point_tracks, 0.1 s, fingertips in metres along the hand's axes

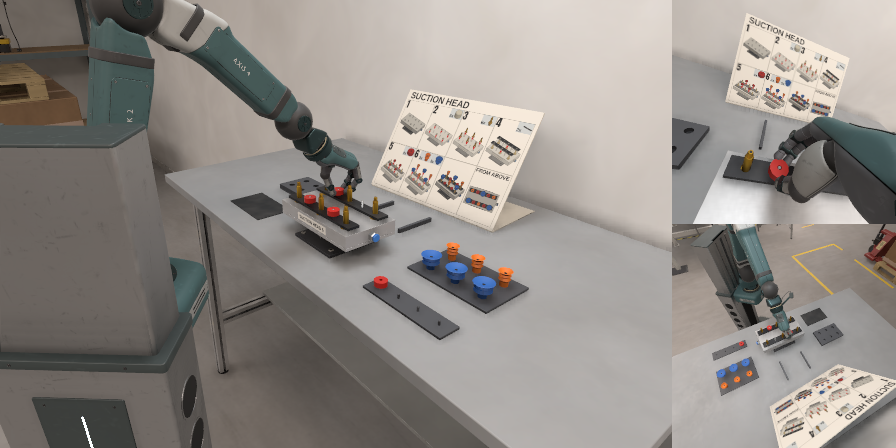R 4 -84 1131, -8 71 70, 96 -13 25, 16, tips 5 34 122, 24 64 125, 7 65 125. Base. Camera 511, -1 -90 -43
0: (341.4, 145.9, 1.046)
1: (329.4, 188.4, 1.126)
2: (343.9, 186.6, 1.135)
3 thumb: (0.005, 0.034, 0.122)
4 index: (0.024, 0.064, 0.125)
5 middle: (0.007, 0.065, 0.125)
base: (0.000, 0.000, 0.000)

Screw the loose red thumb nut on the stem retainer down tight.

0: (341.9, 147.7, 1.042)
1: (332.9, 188.4, 1.128)
2: (341.3, 187.6, 1.132)
3 thumb: (0.025, 0.063, 0.109)
4 index: (0.022, 0.053, 0.121)
5 middle: (0.005, 0.046, 0.117)
